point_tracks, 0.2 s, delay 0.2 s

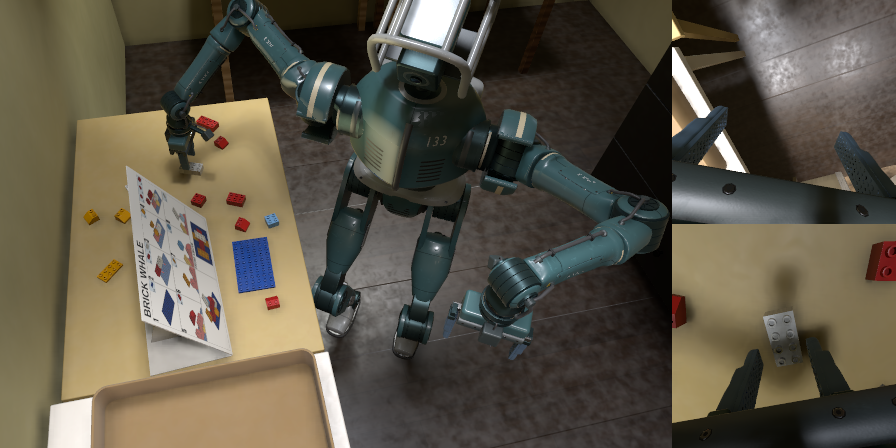R -431 -190 1657, -5 58 82, -13 81 -58, 46. L 260 212 1025, -4 59 81, 94 29 -16, 110. Base. Camera 1292, 4 -59 -81
0: (180.2, 128.6, 1.559)
1: (190.5, 149.6, 1.676)
2: (184.2, 166.2, 1.638)
10: (497.1, 309.0, 0.929)
11: (514.9, 351.9, 1.015)
12: (444.0, 328.6, 1.036)
base: (0.000, 0.000, 0.000)

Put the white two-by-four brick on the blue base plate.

0: (180.8, 129.9, 1.562)
1: (191.0, 150.9, 1.678)
2: (184.7, 167.5, 1.640)
10: (497.1, 309.0, 0.929)
11: (514.8, 351.9, 1.015)
12: (444.0, 328.6, 1.036)
